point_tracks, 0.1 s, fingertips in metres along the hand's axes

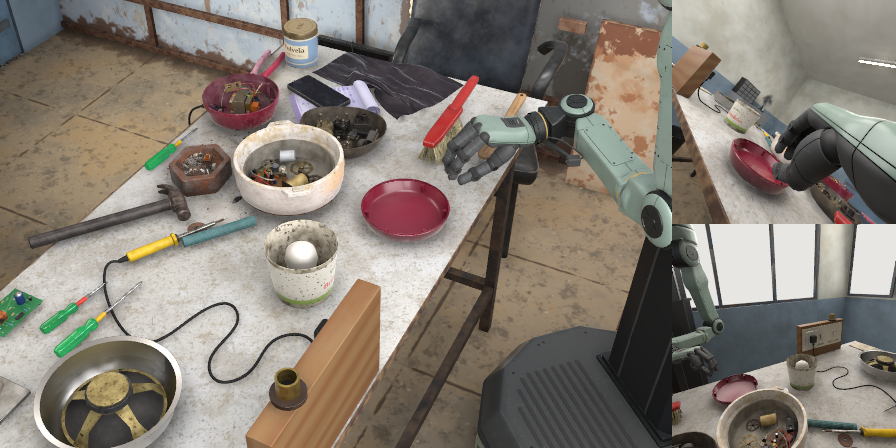R 245 -100 1653, -67 67 33, -70 -40 -59, 15, tips 20 40 148, 30 74 150, 8 74 149, -13 48 78. Camera 1104, -2 -75 -66
0: (502.7, 130.1, 1.613)
1: (463.7, 176.4, 1.664)
2: (453.0, 168.9, 1.643)
3 thumb: (0.020, 0.040, 0.148)
4 index: (0.030, 0.074, 0.150)
5 middle: (0.008, 0.074, 0.149)
6 ring: (-0.013, 0.048, 0.078)

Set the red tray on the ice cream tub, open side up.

0: (499.8, 137.0, 1.621)
1: (462.0, 183.6, 1.674)
2: (449.4, 174.7, 1.649)
3 thumb: (0.020, 0.036, 0.149)
4 index: (0.030, 0.076, 0.150)
5 middle: (0.008, 0.076, 0.150)
6 ring: (-0.013, 0.048, 0.080)
